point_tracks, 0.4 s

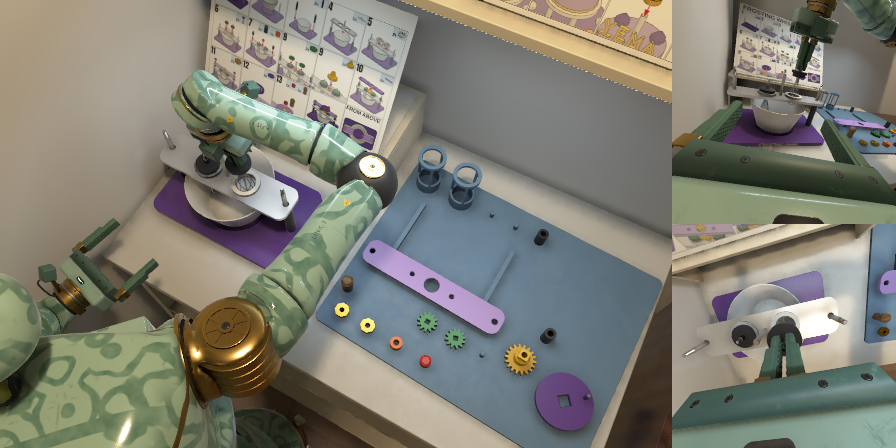R -186 -125 1161, 11 32 94, 87 43 -25, 7. L -384 40 1164, 69 -67 25, 72 62 -33, 110. Base. Camera 2025, -4 -44 -90
0: (217.0, 126.0, 1.048)
1: (229.5, 153.4, 1.164)
2: (241.4, 159.2, 1.157)
10: (79.3, 289.0, 1.134)
11: (151.8, 266.4, 1.143)
12: (109.7, 222.9, 1.185)
base: (0.000, 0.000, 0.000)

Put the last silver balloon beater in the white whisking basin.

0: (223.3, 144.1, 1.097)
1: (236.1, 169.2, 1.213)
2: (244.6, 173.4, 1.208)
10: (79.4, 289.0, 1.134)
11: (151.8, 266.3, 1.143)
12: (109.7, 222.8, 1.185)
